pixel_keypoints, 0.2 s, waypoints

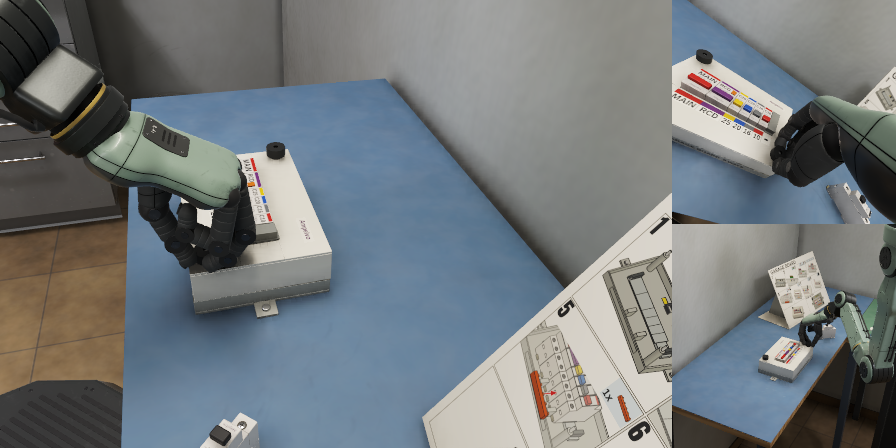R -136 27 566, -3 79 61, 99 -6 13, 11, tips 18 40 148, 30 75 149, 7 63 147, -14 52 68. Base. Camera 451, 3 -79 -61

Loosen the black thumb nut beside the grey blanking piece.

R354384505359539503378533507t508535485i497479492m500491496r500500500 B500500500
